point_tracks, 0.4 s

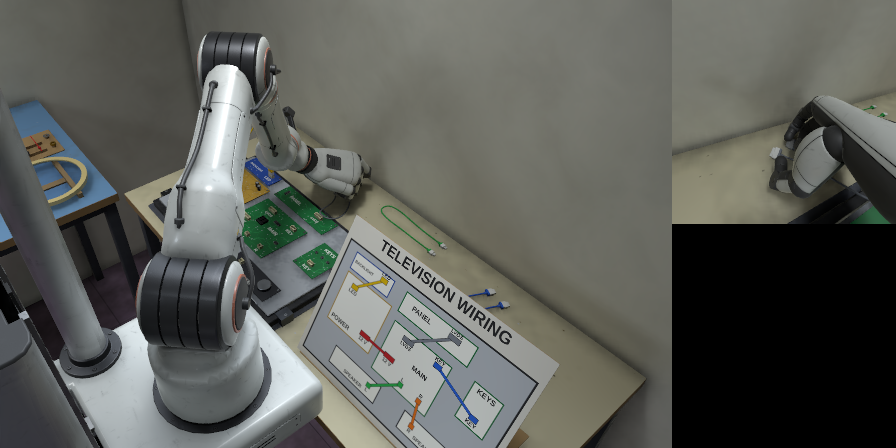R 10 -112 1545, 0 29 96, 100 0 0, 18, tips 24 39 155, 24 95 156, 9 62 105, -14 57 94, -30 55 84. Base. Camera 967, 0 -74 -67
0: (338.8, 161.7, 1.431)
1: (331.4, 179.7, 1.545)
2: (346.1, 179.7, 1.545)
3: (0.024, 0.039, 0.155)
4: (0.024, 0.095, 0.156)
5: (0.009, 0.062, 0.105)
6: (-0.014, 0.057, 0.094)
7: (-0.030, 0.055, 0.084)
base: (0.000, 0.000, 0.000)

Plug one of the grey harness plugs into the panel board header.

0: (339.6, 162.8, 1.439)
1: (330.6, 181.0, 1.553)
2: (345.4, 180.5, 1.555)
3: (0.024, 0.038, 0.155)
4: (0.024, 0.094, 0.156)
